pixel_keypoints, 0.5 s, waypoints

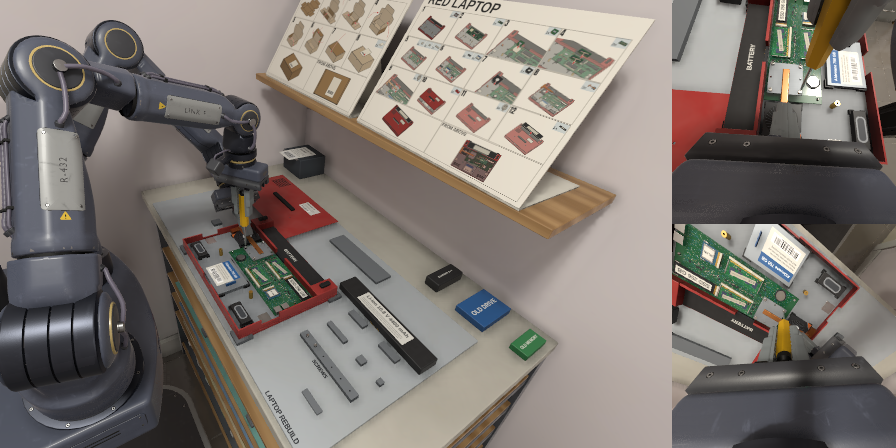R -218 -34 866, -9 83 56, -95 -23 19, 16. L -231 19 962, 35 94 -7, -81 26 -53, 0. Base. Camera 620, 10 -83 -55

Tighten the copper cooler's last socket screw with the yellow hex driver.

R410404495415472505407476485 L396447501408512501415509501 B500500500
